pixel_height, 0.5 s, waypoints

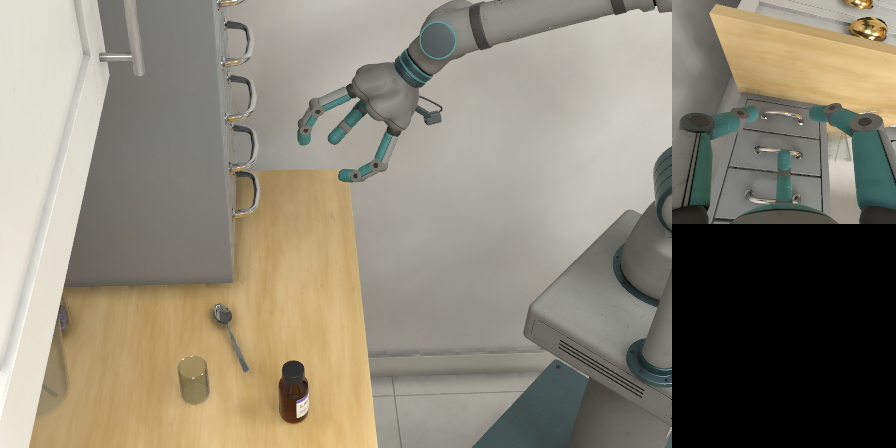R 12 938 1227, -64 77 -5, -19 -23 -95, 81, tips 0 -51 179, 43 25 179, -44 25 179. Camera 1092, 1 67 74, 100 -2 0

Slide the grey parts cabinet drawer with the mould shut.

done
